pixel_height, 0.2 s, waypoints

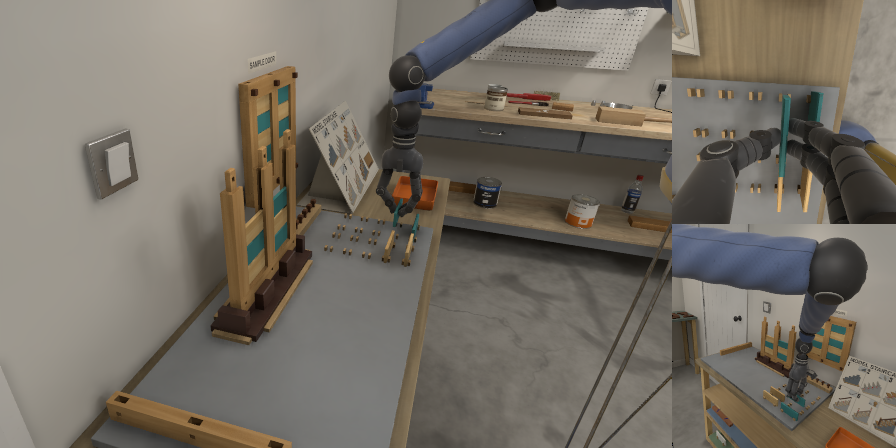R 196 536 1136, 2 100 -1, 96 -3 -28, 4, tips 0 -14 176, 15 12 178, -15 12 178. Base. Camera 637, 2 46 89, 100 -4 0

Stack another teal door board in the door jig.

R398195147500500499496t500508497i500494498m500494497
